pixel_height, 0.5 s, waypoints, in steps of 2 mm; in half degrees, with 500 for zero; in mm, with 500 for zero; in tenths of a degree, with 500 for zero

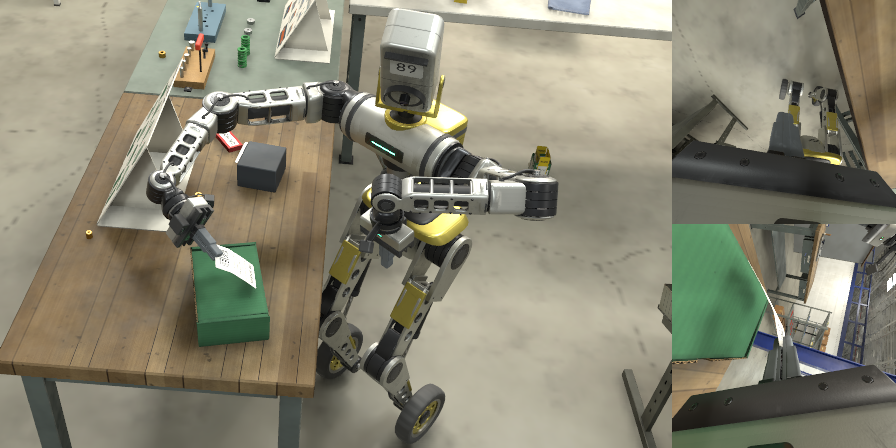R -180 1171 1263, 66 29 -69, 49 -87 10, 0. L 192 1148 1242, 12 98 13, -71 -1 70, 0. Base. Camera 2199, 5 65 76, 100 -7 0

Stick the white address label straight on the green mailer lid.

R213253515500501500499 L386260526500500500500
